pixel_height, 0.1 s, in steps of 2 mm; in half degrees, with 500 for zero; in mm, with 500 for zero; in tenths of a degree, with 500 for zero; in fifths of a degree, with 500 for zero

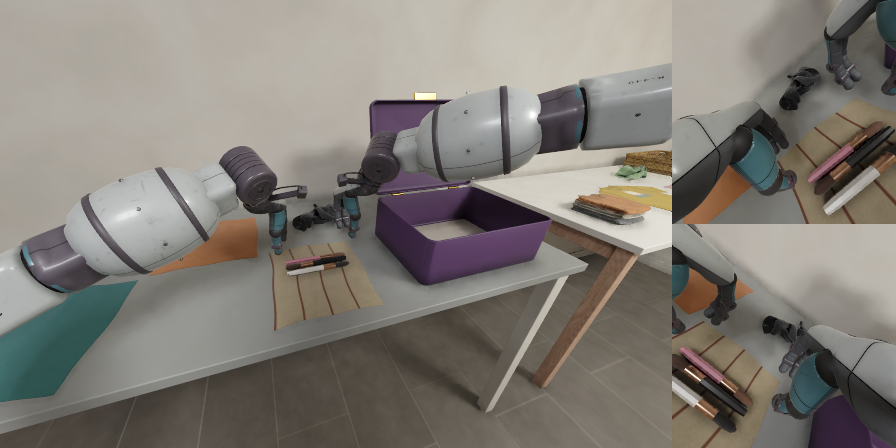R 32 337 621, 0 100 0, -43 0 90, 39, tips 21 28 153, 30 88 154, 5 88 154. L -156 353 566, 0 100 1, 11 1 -99, 40, tips 22 -28 153, 30 -88 154, 6 -89 154. Base. Head -16 28. Camera 1213, 0 47 88, 100 0 0

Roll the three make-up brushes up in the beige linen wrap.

R345230431500499500501t500500500i500500500m500500500 L278243426500501500499t500499500i500500500m500501500 B500500500
